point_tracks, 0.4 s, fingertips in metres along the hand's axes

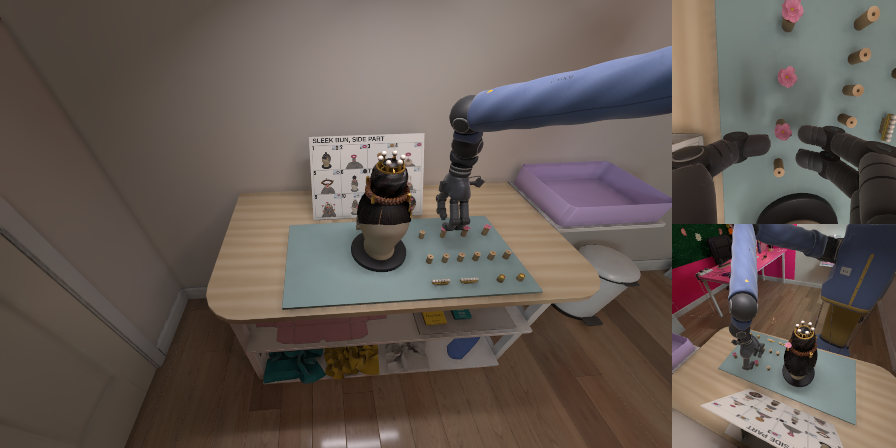R 368 -5 884, 2 81 58, 8 58 -81, 29, tips 0 -27 159, 15 25 160, -15 25 160. Base. Camera 658, 0 -75 -66
0: (453.8, 189.7, 0.814)
1: (442.3, 217.5, 0.903)
2: (448.4, 225.9, 0.864)
3 thumb: (0.000, -0.027, 0.159)
4 index: (0.015, 0.025, 0.160)
5 middle: (-0.015, 0.025, 0.160)
base: (0.000, 0.000, 0.000)

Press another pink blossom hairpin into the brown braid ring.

0: (452.9, 191.9, 0.819)
1: (441.8, 219.3, 0.909)
2: (447.7, 227.8, 0.869)
4 index: (0.015, 0.024, 0.160)
